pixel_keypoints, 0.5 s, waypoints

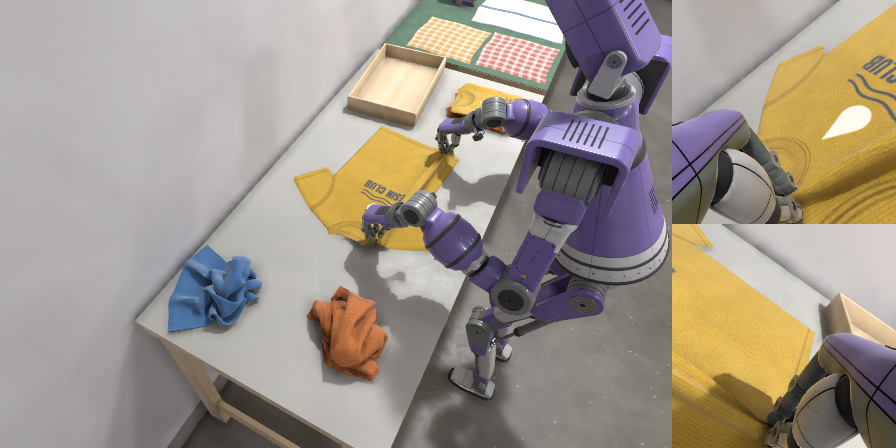R 353 -242 1534, -3 61 80, -82 -47 32, 0, tips 15 36 125, 21 51 126, 5 50 125, -12 47 122. L 116 23 1323, -3 61 79, 82 47 -33, 0, tips 16 -37 125, 22 -51 126, 7 -52 126, -13 -47 122. Base. Camera 1091, 0 -63 -78

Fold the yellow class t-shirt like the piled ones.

R617330481608375485603371484t507545472i497473485m500487492r500500500 L545456477540498481534493480t506452470i496529484m498515491r500500500 B500500500
